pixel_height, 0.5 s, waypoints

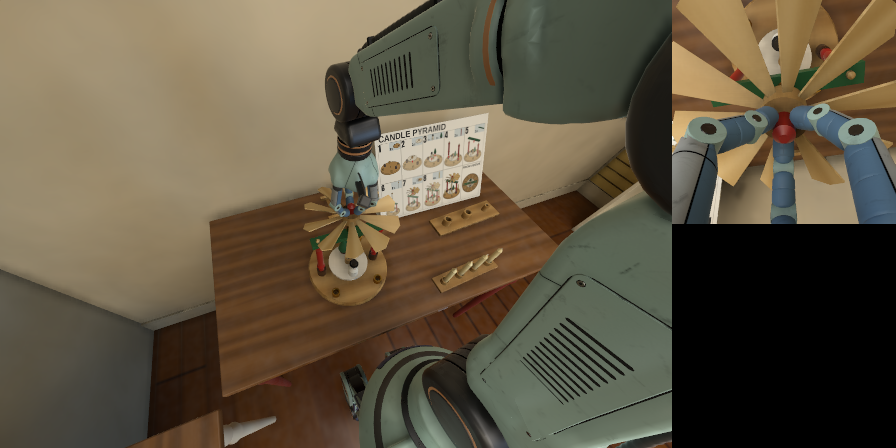R 34 423 345, 1 100 -3, -93 3 36, 13, tips 0 -14 147, 12 7 147, -14 7 146. Base. Camera 725, 0 81 58, 100 0 0

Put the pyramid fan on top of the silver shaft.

R350212284501500500487t500509496i489492493m511494494 B500500500
